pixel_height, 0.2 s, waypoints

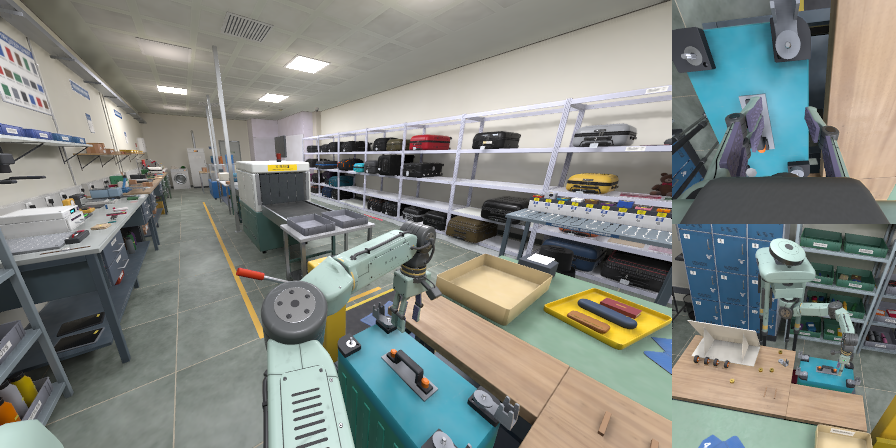R 200 439 535, 0 100 1, 89 0 45, 54. Base. Head 37 17. Camera 535, 0 29 96, 100 0 0

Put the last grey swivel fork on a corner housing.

R420331096499509500500
